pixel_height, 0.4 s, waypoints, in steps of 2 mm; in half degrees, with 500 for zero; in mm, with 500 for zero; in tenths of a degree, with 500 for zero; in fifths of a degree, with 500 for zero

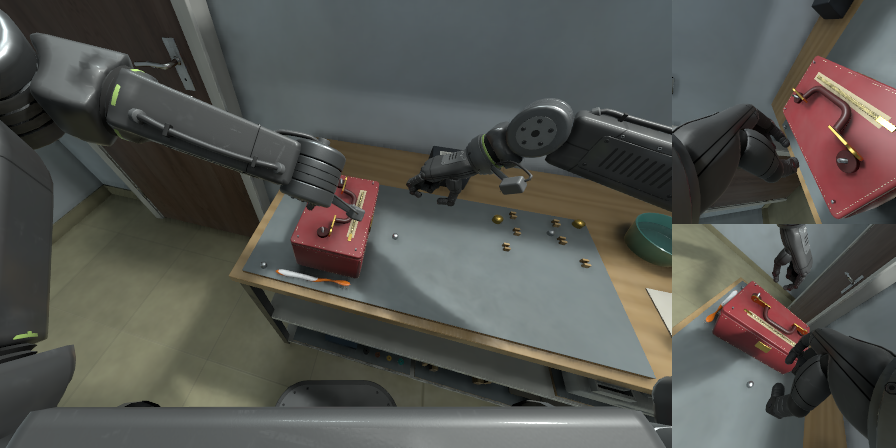R 186 358 338, 0 100 0, -91 0 42, 18, tips 14 18 90, 14 61 91, 6 37 63, -8 34 55, -18 33 50. L -48 366 346, -31 94 12, -25 4 -97, 8, tips 13 -25 103, 13 -54 104, 5 -37 62, -8 -34 55, -18 -33 50. Base. Head 0 52. Camera 1307, 0 79 61, 100 0 0

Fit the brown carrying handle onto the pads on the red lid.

R428200475499500500501m500501501r500500500l500500500 L348209463504497510508t500506501i499493501m500500500r500500500l500500501 B500500500
